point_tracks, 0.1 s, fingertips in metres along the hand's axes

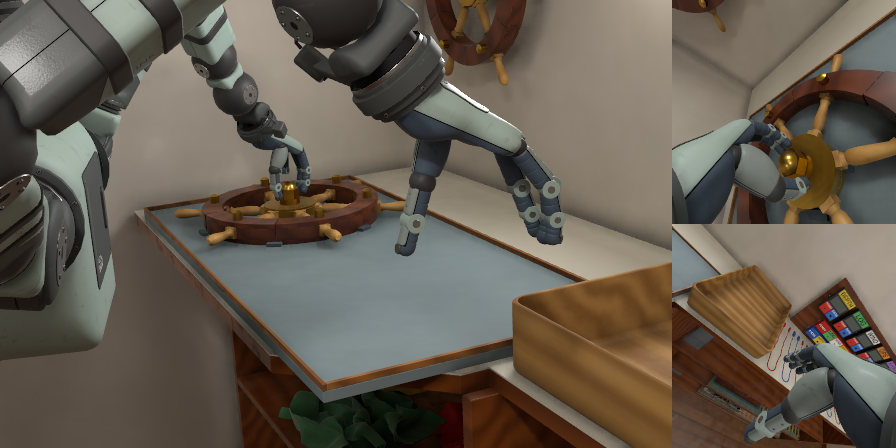R 98 7 686, 7 96 28, 98 -12 18, 81, tips 13 -10 103, 18 89 104, 3 90 105, -11 90 102. L -78 -57 1611, 6 96 26, -60 24 -76, 42, tips 13 -12 104, 20 -67 105, 6 -66 105, -8 -34 55. Base. Camera 438, -7 -96 -27
0: (467.9, 63.6, 0.653)
1: (404.5, 241.3, 0.677)
2: (538.9, 224.5, 0.695)
3 thumb: (0.013, -0.010, 0.103)
4 index: (0.018, 0.089, 0.104)
5 middle: (0.003, 0.090, 0.105)
6 ring: (-0.011, 0.090, 0.102)
10: (283.3, 117.9, 1.580)
11: (276.5, 193.0, 1.588)
12: (300.0, 185.0, 1.635)
13 thumb: (0.013, -0.012, 0.104)
14 index: (0.020, -0.067, 0.105)
15 middle: (0.006, -0.066, 0.105)
16 ring: (-0.008, -0.034, 0.055)
base: (0.000, 0.000, 0.000)

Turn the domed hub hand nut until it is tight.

0: (467.3, 63.3, 0.653)
1: (404.0, 241.0, 0.677)
2: (538.4, 224.1, 0.695)
10: (282.9, 117.6, 1.580)
11: (283.4, 193.1, 1.583)
12: (293.2, 184.4, 1.640)
13 thumb: (0.012, -0.012, 0.104)
15 middle: (0.005, -0.066, 0.105)
